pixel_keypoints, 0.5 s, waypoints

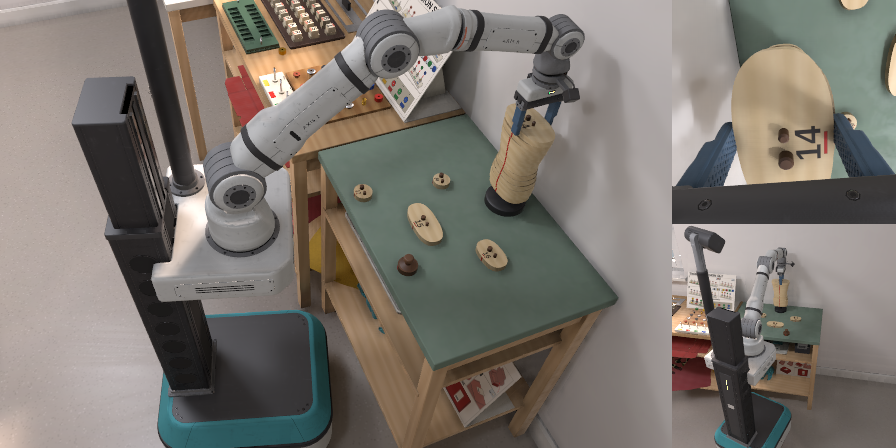R 445 -225 1381, -1 66 76, -93 27 -25, 75. Base. Camera 1156, 1 -65 -76

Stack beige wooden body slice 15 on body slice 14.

R708285500714343501673359498 B500500500
